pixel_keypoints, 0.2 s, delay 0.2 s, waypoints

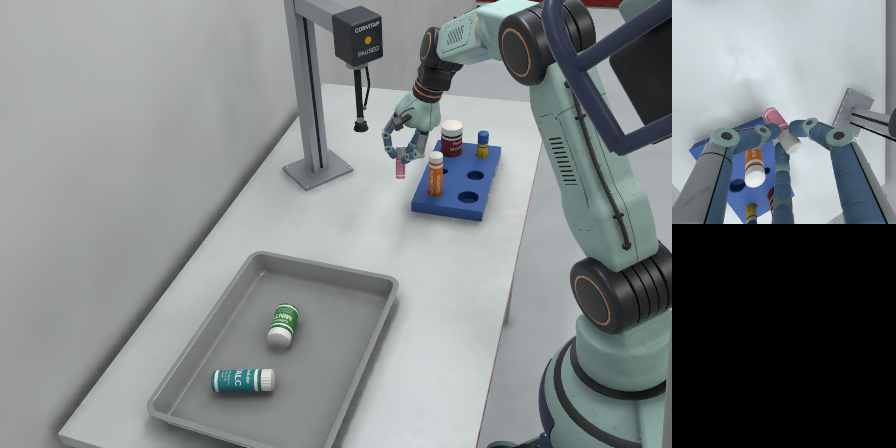R 141 -148 1412, -25 72 65, -38 -69 62, 16, tips 0 -14 144, 15 6 145, -16 7 145. Camera 950, -8 -78 -63

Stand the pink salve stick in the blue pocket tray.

R608306535587367549583356539t500502499i489499496m511498496
